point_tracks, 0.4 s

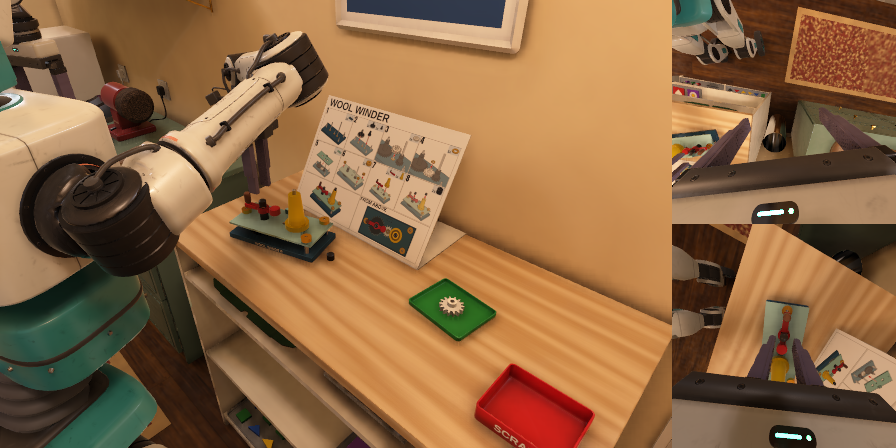R -176 -92 1027, 3 84 55, 48 -49 73, 32. L -619 -230 982, 3 84 54, -89 -22 40, 128. Base. Camera 1454, -3 -84 -54
0: (251.8, 134.0, 0.961)
1: (251.7, 188.2, 1.008)
2: (265.4, 178.5, 1.045)
10: (32.6, 62.5, 0.917)
11: (33.8, 114.5, 1.012)
12: (76.6, 123.2, 0.953)
base: (0.000, 0.000, 0.000)

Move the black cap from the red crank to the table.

0: (252.7, 137.9, 0.966)
1: (252.6, 191.5, 1.013)
2: (266.2, 181.8, 1.050)
10: (32.6, 62.5, 0.917)
11: (33.8, 114.5, 1.012)
12: (76.6, 123.3, 0.953)
